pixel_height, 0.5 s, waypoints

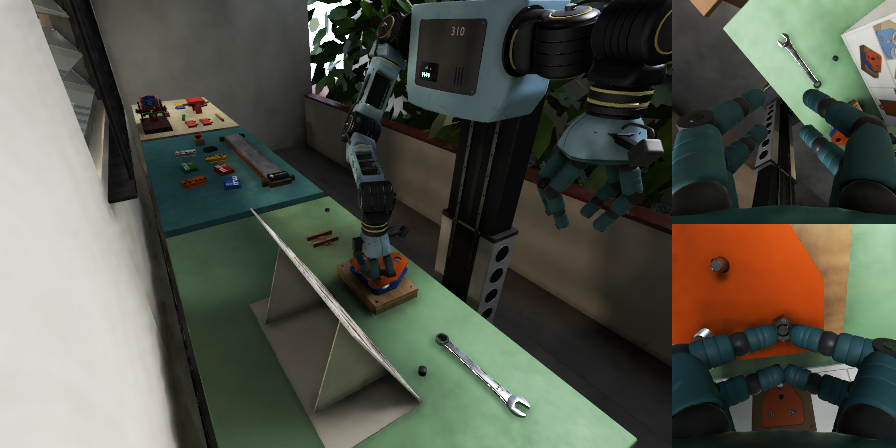R 79 557 692, 0 100 -1, 36 -1 -93, 8, tips 19 -12 109, 19 12 108, -19 6 107, -19 -7 107. L 322 237 423, 0 100 0, -99 0 15, 30, tips 19 23 131, 19 -23 131, -19 -23 131, -19 23 131. Base. Camera 620, -1 50 86, 100 2 0

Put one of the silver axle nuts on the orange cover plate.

R378279062500386500514t500493500i500507500m500511501r500489501 L575213382500500500499i500501500r500499500 B500500500
